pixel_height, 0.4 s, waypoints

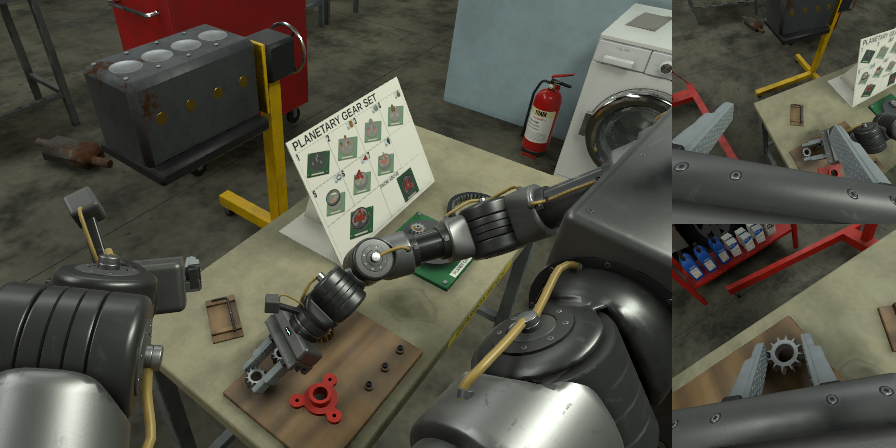R -133 786 525, -68 65 -34, -44 0 90, 39. L -222 418 413, -25 56 79, 97 8 24, 110. Base. Camera 821, 1 64 77, 100 -1 0

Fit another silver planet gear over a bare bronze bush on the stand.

R271344088500504500461 L135271403 B500500500
